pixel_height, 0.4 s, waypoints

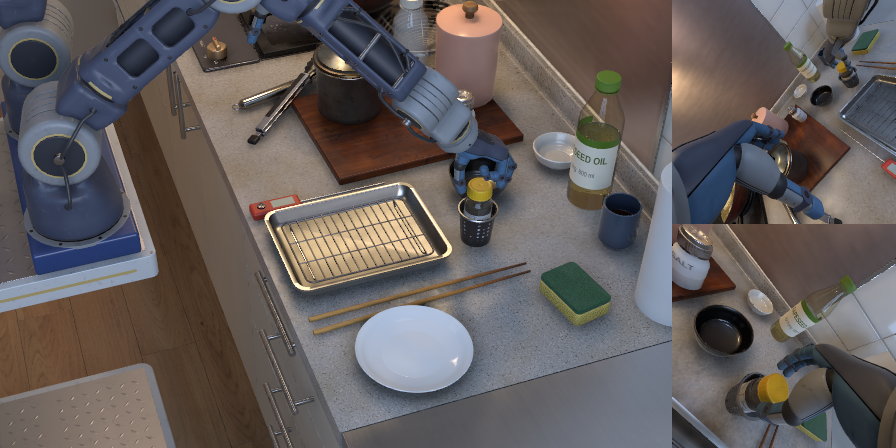R 212 1079 1360, 0 100 0, 95 0 33, 48, tips 13 10 104, 20 70 105, 5 70 105, -8 34 56. L -92 906 1523, 0 100 0, -95 0 -33, 81, tips 13 10 103, 18 -89 104, 3 -89 105, -11 -90 102. Camera 1192, -1 65 76, 100 1 0

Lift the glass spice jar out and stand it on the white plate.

R479184108500500500487t500506500i500492500m500492500r500501499 L282031286
